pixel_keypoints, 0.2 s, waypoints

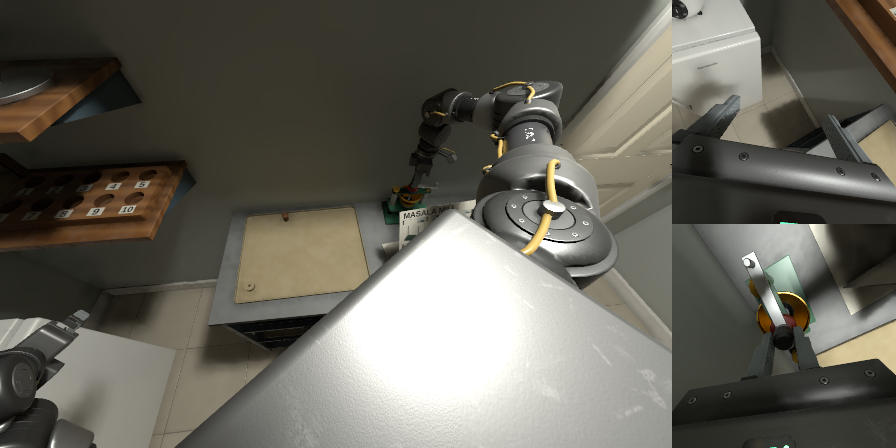R 309 -168 870, 0 59 81, -20 79 -58, 26. L -547 226 423, -61 10 79, 54 -68 50, 110. Base. Head -41 54. Camera 812, 0 -59 -81

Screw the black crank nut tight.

R588398504579431498576439510 L178715502249631501169728502 B500500500 E502500
